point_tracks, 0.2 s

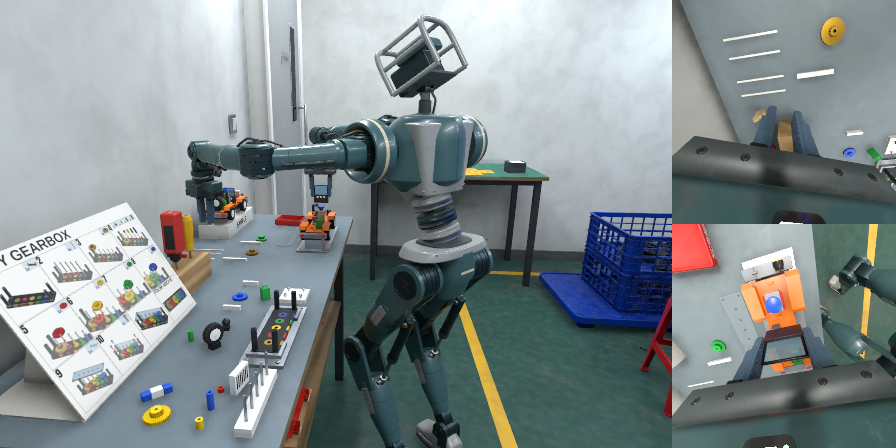R -55 -113 1598, 2 96 27, 99 2 -14, 51. L -402 -16 1350, 0 96 28, 88 13 -45, 22. Base. Camera 1298, -1 -96 -27
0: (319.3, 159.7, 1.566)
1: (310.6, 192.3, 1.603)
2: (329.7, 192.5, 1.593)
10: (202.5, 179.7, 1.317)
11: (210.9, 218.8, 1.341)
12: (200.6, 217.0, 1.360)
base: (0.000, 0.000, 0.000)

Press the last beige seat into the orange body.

0: (319.2, 159.8, 1.566)
1: (311.8, 192.4, 1.603)
2: (328.4, 192.6, 1.594)
10: (202.4, 179.8, 1.317)
11: (210.8, 218.8, 1.341)
12: (200.5, 217.1, 1.360)
